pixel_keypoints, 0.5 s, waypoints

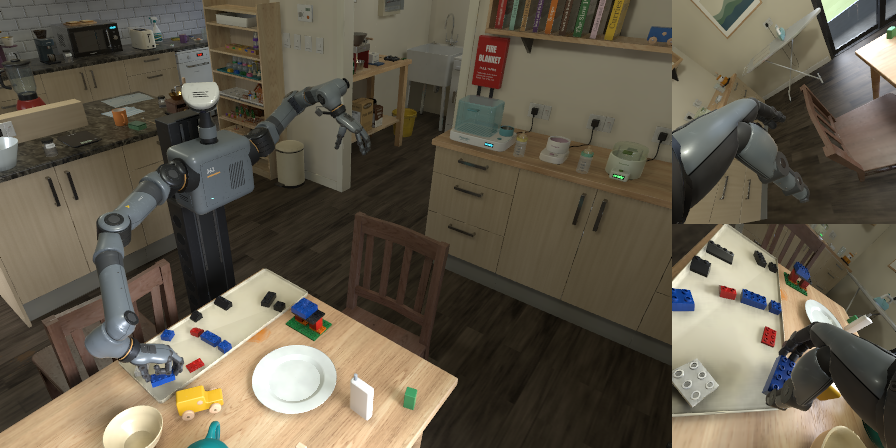R -499 427 1303, 0 85 53, 91 -22 36, 57, tips 16 8 124, 27 81 125, 6 82 124, -13 40 60. L 58 -295 1774, 1 86 52, -91 -21 36, 96, tips 17 13 122, 29 -106 123, 6 -107 125, -18 -107 121. Base. Camera 1106, 0 -85 -52

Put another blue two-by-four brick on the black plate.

R324670504322720506343709502t505543490i498478496m500480495r500501498 L514342500 B500500500
